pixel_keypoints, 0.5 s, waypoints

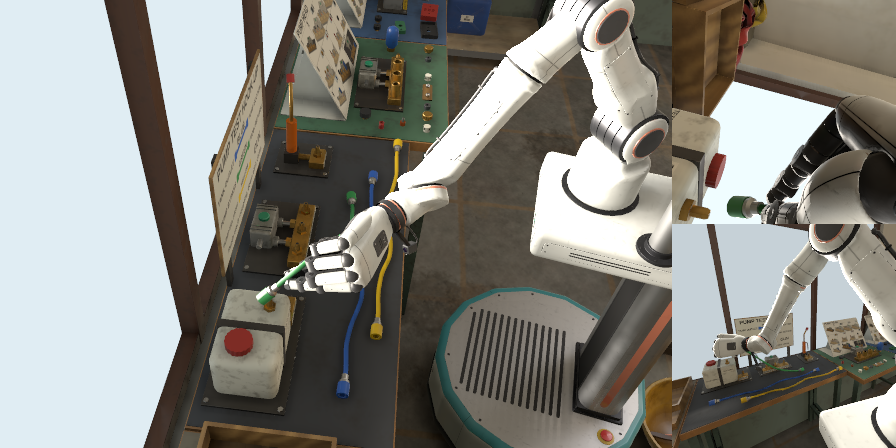R -73 98 1140, -95 25 17, 1 59 -81, 0, tips 22 55 178, 25 74 179, 9 64 89, -14 60 80, -31 60 72. Camera 1115, 4 -69 -72

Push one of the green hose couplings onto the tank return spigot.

R526553478475597500471603498t501522492i502480492m500500500r500500500l501500500
